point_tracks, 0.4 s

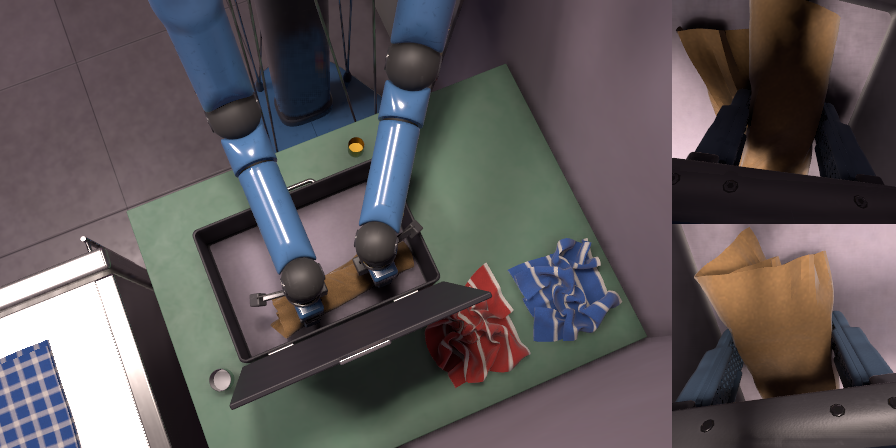R -67 166 1306, -4 32 95, -40 -88 27, 72. L 87 93 1321, 7 27 96, 39 88 -28, 55. Base. Camera 1339, 0 -22 -97
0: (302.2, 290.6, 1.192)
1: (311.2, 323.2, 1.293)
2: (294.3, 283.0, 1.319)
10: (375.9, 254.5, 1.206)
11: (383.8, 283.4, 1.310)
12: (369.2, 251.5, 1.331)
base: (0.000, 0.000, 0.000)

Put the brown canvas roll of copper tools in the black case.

0: (302.5, 291.2, 1.194)
1: (310.1, 322.6, 1.296)
2: (295.5, 284.3, 1.319)
10: (376.0, 256.5, 1.207)
11: (382.8, 283.8, 1.313)
12: (370.3, 253.8, 1.332)
